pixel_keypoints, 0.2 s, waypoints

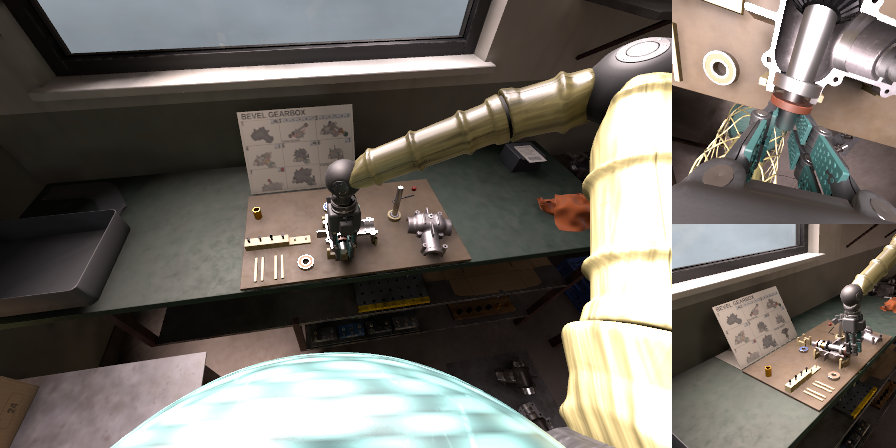R 22 69 778, 2 75 66, 99 -11 10, 24. Base. Head -2 49. Camera 735, 0 -66 -75

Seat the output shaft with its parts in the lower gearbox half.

R508486503501535505513532505
